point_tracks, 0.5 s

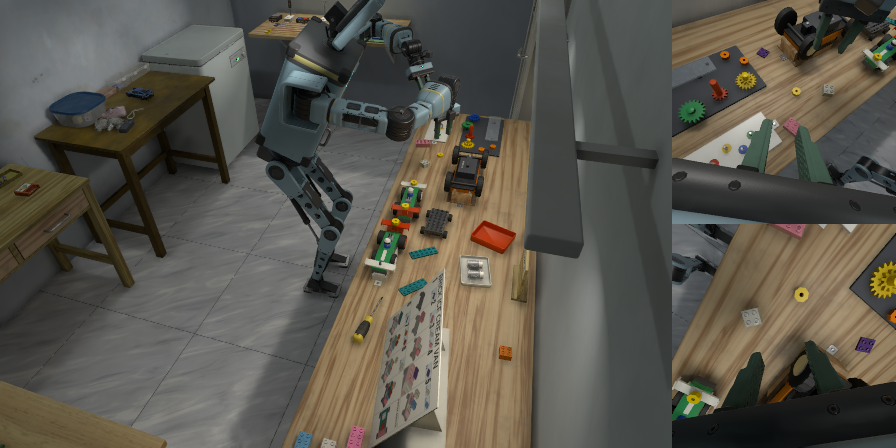R 436 -370 1932, 4 77 64, 86 -35 37, 48. L 402 -580 2077, 33 94 -2, -91 31 -29, 27. Base. Camera 1127, -4 -76 -64
0: (444.9, 105.5, 1.855)
1: (435.1, 135.0, 1.919)
2: (448.0, 130.3, 1.944)
10: (417.2, 65.6, 2.080)
11: (421.7, 92.3, 2.070)
12: (430.9, 89.9, 2.084)
base: (0.000, 0.000, 0.000)

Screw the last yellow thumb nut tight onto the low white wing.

0: (443.1, 120.9, 1.952)
1: (436.6, 149.6, 2.009)
2: (443.6, 142.5, 2.051)
10: (417.2, 65.6, 2.080)
11: (421.7, 92.3, 2.070)
12: (430.8, 89.9, 2.084)
